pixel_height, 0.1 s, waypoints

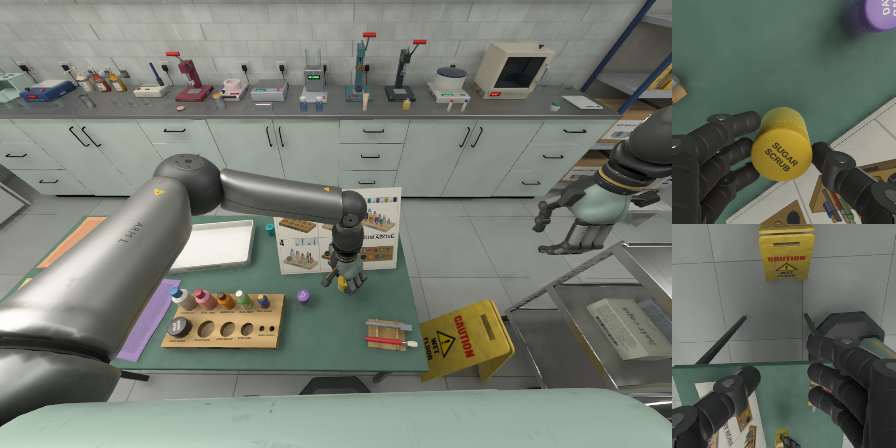R 457 388 289, -1 100 1, 3 1 -100, 36, tips 0 -28 145, 23 26 146, 0 26 146, -23 26 146. L 26 646 317, 0 100 1, -73 0 69, 42, tips 0 29 145, 23 -26 146, 0 -31 147, -23 -26 146. Base. Camera 743, 0 77 64, 100 0 0

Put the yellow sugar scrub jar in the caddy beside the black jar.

R548235356500500500499t500500500i500500500m500499500r500499500 L341278112500500500485t500498500i500500500m500505499r500500500 B501500500
